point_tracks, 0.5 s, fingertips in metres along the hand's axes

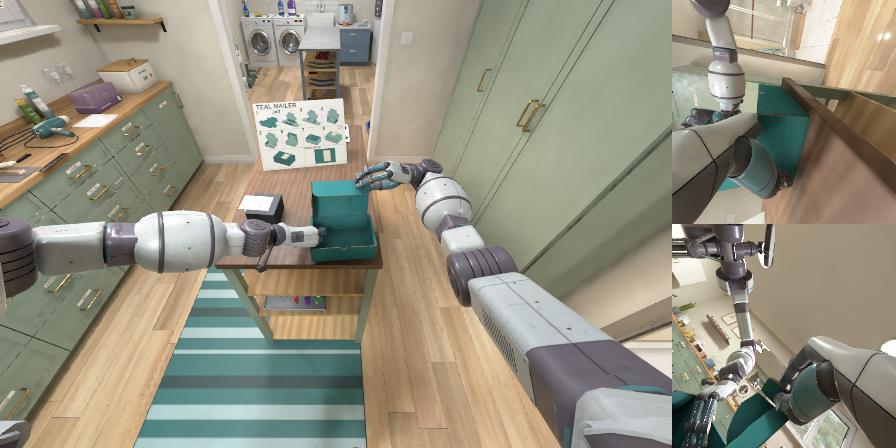R 83 -125 789, -93 30 22, -31 -30 -90, 1, tips 25 51 150, 30 75 155, 6 71 153. L -90 37 883, 10 -9 99, -99 2 10, 4, tips 20 -49 152, 29 -73 154, 6 -74 154. Base. Head 0 47. Camera 1546, 0 -68 -73
0: (396.7, 171.9, 0.763)
1: (361.2, 186.2, 0.799)
2: (359.8, 183.3, 0.780)
3 thumb: (0.025, 0.051, 0.150)
4 index: (0.030, 0.075, 0.155)
5 middle: (0.006, 0.071, 0.153)
10: (302.7, 238.4, 0.764)
11: (307.1, 233.3, 0.884)
12: (313.5, 233.2, 0.882)
13 thumb: (0.020, -0.049, 0.152)
14 index: (0.029, -0.073, 0.154)
15 middle: (0.006, -0.074, 0.154)
base: (0.000, 0.000, 0.000)
head: (0.001, 0.821)

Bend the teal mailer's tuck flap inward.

0: (393.7, 168.1, 0.790)
1: (359.8, 182.9, 0.825)
2: (357.8, 178.0, 0.809)
3 thumb: (0.026, 0.050, 0.150)
4 index: (0.029, 0.077, 0.154)
5 middle: (0.005, 0.072, 0.153)
10: (302.4, 242.4, 0.774)
11: (308.3, 235.2, 0.894)
12: (313.6, 235.3, 0.891)
13 thumb: (0.024, -0.073, 0.143)
14 index: (0.029, -0.059, 0.148)
15 middle: (0.006, -0.068, 0.151)
